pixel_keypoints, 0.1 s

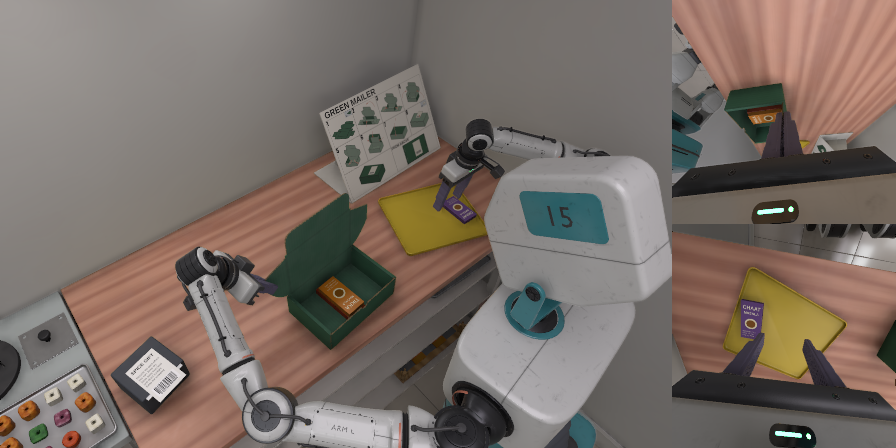R 320 -70 1399, -11 57 82, -78 46 -42, 72. L -155 149 1149, 42 26 87, -70 -52 49, 2. Base. Camera 1108, 0 -67 -74

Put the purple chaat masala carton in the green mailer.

R636407521633438519611458521 L404580500432590499436596502 B500500500
